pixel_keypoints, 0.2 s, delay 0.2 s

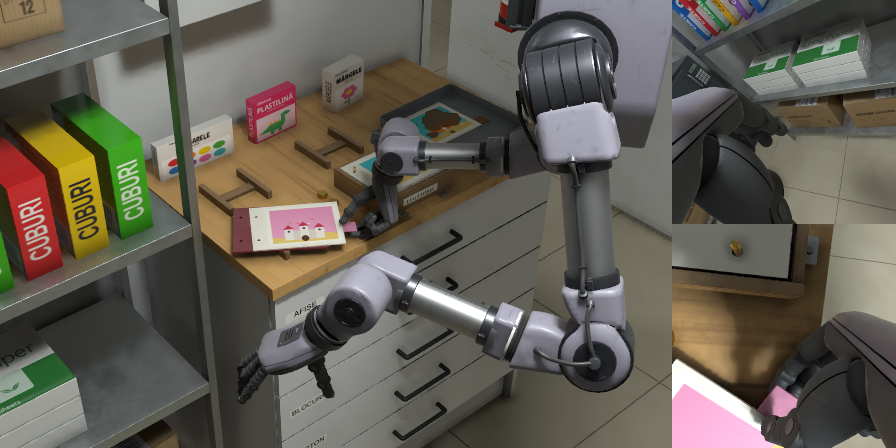R 30 1 2038, -78 56 28, 61 59 53, 17, tips 15 31 124, 22 63 126, 5 63 126, -11 40 66, -27 37 60. L -69 238 1465, 0 81 59, 98 11 -15, 96, tips 15 12 123, 26 -105 124, 5 -106 125, -16 -106 122, -40 -102 103. Base. Camera 1239, 0 -81 -59

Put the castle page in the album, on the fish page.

R565453502511487498517500496t500509498i500494498m500495498r500500499l500500498 L450649500 B500500500
